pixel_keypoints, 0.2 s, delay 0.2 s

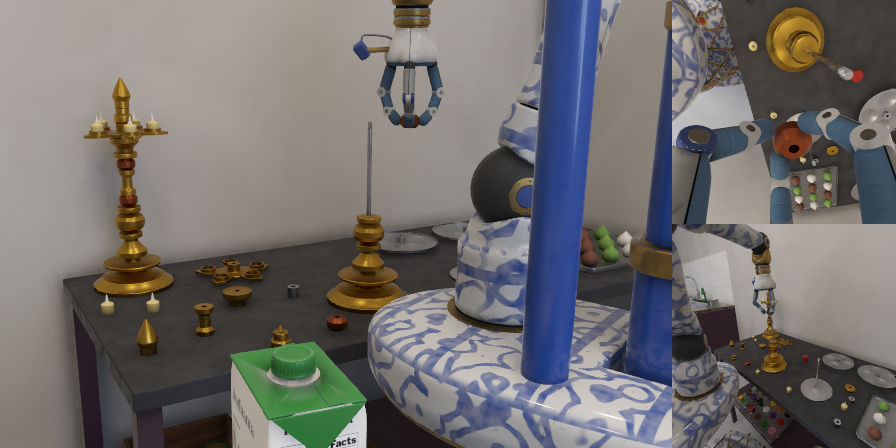R 125 -178 1196, 1 95 30, 16 -30 94, 27, tips 0 -18 144, 22 9 145, -21 8 145. Base. Camera 443, 0 -97 -24

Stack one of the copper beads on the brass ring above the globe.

R544208508543319514544315502t500501500i491498497m509498497 B500500500
